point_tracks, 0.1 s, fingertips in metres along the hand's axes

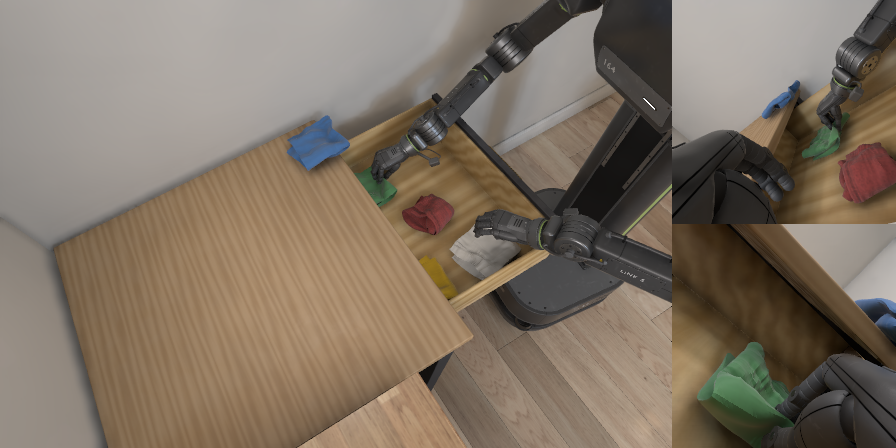R 129 -129 1326, -24 57 78, -91 16 -39, 0, tips 13 31 106, 18 43 106, 4 44 106, -11 39 102, -23 40 92. L 352 15 1046, -21 30 93, 82 57 0, 30, tips 13 -18 105, 17 -61 105, 3 -61 105, -11 -61 102, -23 -63 92. Base. Camera 1802, -9 -48 -87
0: (393.9, 149.4, 1.232)
1: (382.7, 177.9, 1.330)
2: (376.7, 178.7, 1.322)
3 thumb: (0.013, 0.031, 0.106)
4 index: (0.018, 0.043, 0.106)
5 middle: (0.004, 0.044, 0.106)
6 ring: (-0.011, 0.039, 0.102)
7 little: (-0.023, 0.040, 0.092)
10: (520.3, 212.6, 0.934)
11: (498.5, 235.8, 1.046)
12: (480.6, 223.3, 1.046)
13 thumb: (0.013, -0.018, 0.105)
14 index: (0.017, -0.061, 0.105)
15 middle: (0.003, -0.061, 0.105)
16 ring: (-0.011, -0.061, 0.102)
17 little: (-0.023, -0.063, 0.092)
base: (0.000, 0.000, 0.000)

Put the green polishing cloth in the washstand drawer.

0: (387.3, 154.9, 1.230)
1: (373.6, 183.5, 1.325)
2: (367.7, 184.0, 1.316)
3 thumb: (0.019, 0.074, 0.080)
4 index: (0.015, 0.019, 0.093)
5 middle: (0.004, 0.030, 0.099)
7 little: (-0.023, 0.041, 0.092)
10: (520.3, 212.7, 0.934)
11: (498.6, 235.9, 1.046)
12: (480.5, 223.2, 1.046)
13 thumb: (0.012, -0.019, 0.105)
16 ring: (-0.011, -0.060, 0.102)
